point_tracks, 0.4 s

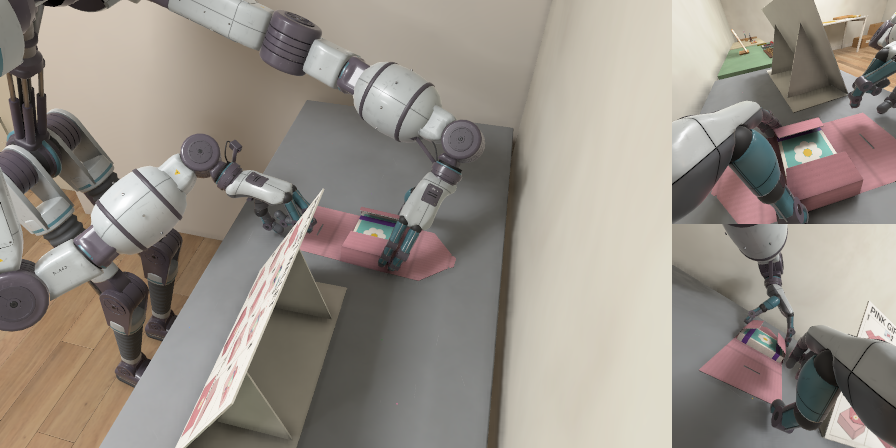R -93 11 1206, 38 77 51, 83 -4 -56, 40, tips 22 17 145, 22 99 146, 8 54 93. L 130 30 1195, -35 59 73, 30 -67 68, 119, tips 22 18 148, 30 -135 150, 6 -132 152. Base. Camera 886, -2 -72 -69
0: (268.8, 184.2, 1.145)
1: (282.5, 228.5, 1.223)
2: (303.5, 227.6, 1.189)
3: (0.022, 0.017, 0.145)
4: (0.022, 0.099, 0.146)
5: (0.008, 0.054, 0.093)
10: (419.3, 203.0, 1.108)
11: (401.0, 215.8, 1.243)
12: (386.6, 259.1, 1.148)
13: (0.022, 0.018, 0.148)
14: (0.030, -0.135, 0.150)
15: (0.006, -0.132, 0.152)
base: (0.000, 0.000, 0.000)

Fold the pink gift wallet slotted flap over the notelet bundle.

0: (271.5, 191.7, 1.153)
1: (284.8, 235.3, 1.231)
2: (305.8, 234.6, 1.197)
5: (0.009, 0.054, 0.093)
10: (419.1, 203.6, 1.110)
11: (400.7, 216.7, 1.244)
12: (386.5, 259.1, 1.151)
13: (0.021, 0.014, 0.149)
14: (0.030, -0.127, 0.153)
15: (0.006, -0.131, 0.152)
